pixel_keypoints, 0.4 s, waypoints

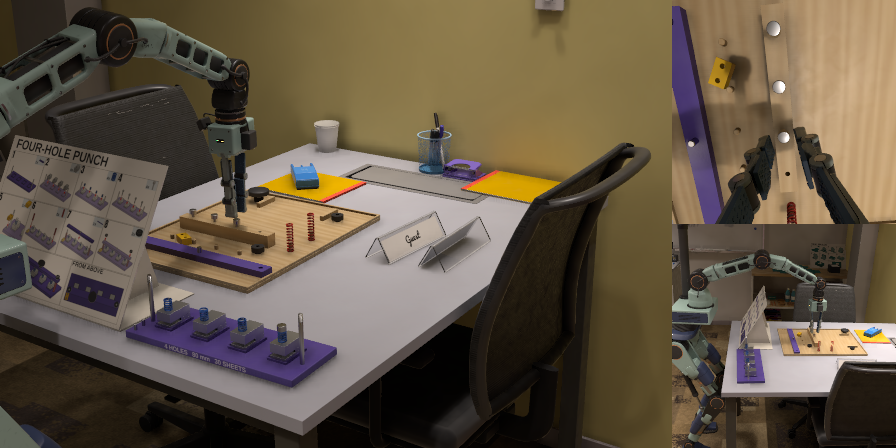R -213 -40 2113, 2 94 33, 40 -31 86, 28. Base. Camera 762, -2 -94 -34

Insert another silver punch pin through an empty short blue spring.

R396404503395489503405479503 B500500500
